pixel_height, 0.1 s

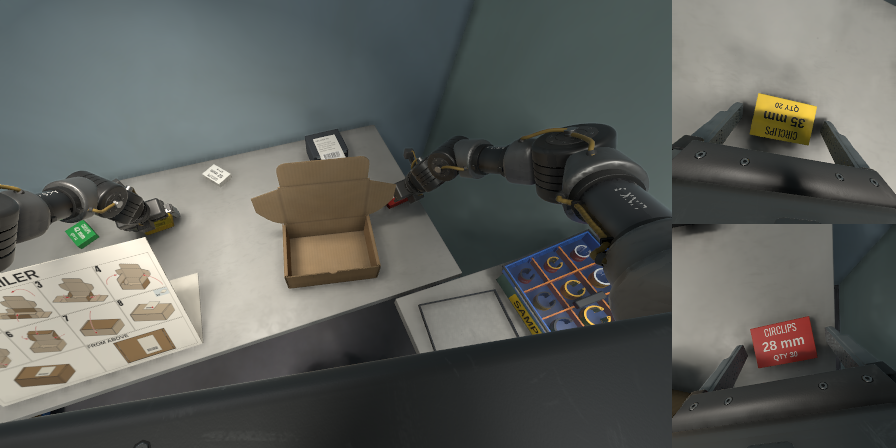R 192 735 576, -20 91 37, 88 0 47, 109. L -534 734 480, -18 91 38, 90 0 43, 109. Base. Head -9 57. Camera 756, 0 84 54, 100 0 0

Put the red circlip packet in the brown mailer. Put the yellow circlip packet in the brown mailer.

R396195019500500500500 L156221019500500500500 B500500500
